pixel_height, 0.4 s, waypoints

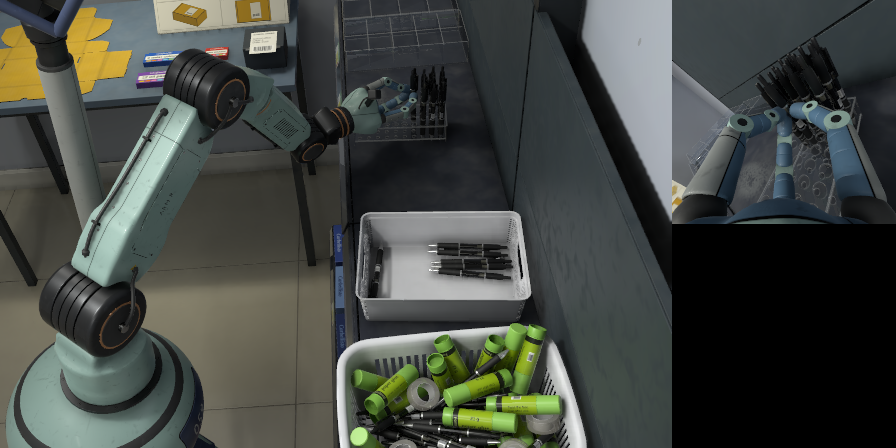R 70 916 1321, 83 3 55, 21 91 -36, 3, tips 0 -6 146, 14 8 147, -5 4 146. Base. Camera 1012, -6 69 72, 100 8 0

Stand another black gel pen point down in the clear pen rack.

R405093096500500500499t500493499i498499498m495502499 B500500500
